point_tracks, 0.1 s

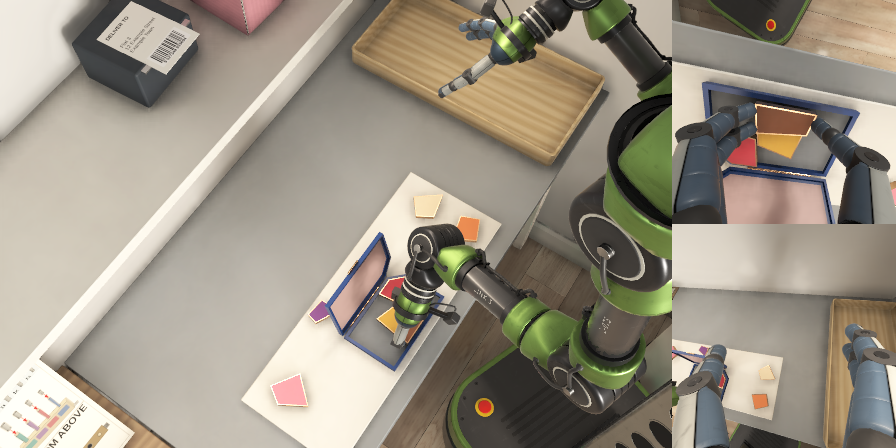R 216 -290 1364, -66 13 74, 35 -81 46, 126, tips 0 -75 146, 12 74 147, -12 74 147. L 142 193 1487, 3 44 90, -48 79 -38, 59, tips 0 39 145, 12 -38 146, -12 -37 146. Base. Camera 1457, -3 -44 -90
0: (514.1, 37.8, 1.276)
1: (445.6, 89.1, 1.331)
2: (468.8, 30.0, 1.398)
3: (0.000, -0.075, 0.146)
4: (0.012, 0.074, 0.147)
5: (-0.012, 0.074, 0.147)
10: (412.9, 301.0, 1.379)
11: (399.7, 340.5, 1.472)
12: (418.0, 306.0, 1.502)
13: (0.000, 0.039, 0.145)
14: (0.012, -0.038, 0.146)
15: (-0.012, -0.037, 0.146)
base: (0.000, 0.000, 0.000)

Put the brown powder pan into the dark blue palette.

0: (514.2, 37.9, 1.276)
1: (445.6, 89.1, 1.331)
2: (468.9, 29.9, 1.398)
10: (412.7, 301.7, 1.382)
11: (399.5, 340.9, 1.475)
12: (417.7, 306.8, 1.504)
13: (0.000, 0.040, 0.145)
14: (0.012, -0.039, 0.146)
15: (-0.012, -0.038, 0.146)
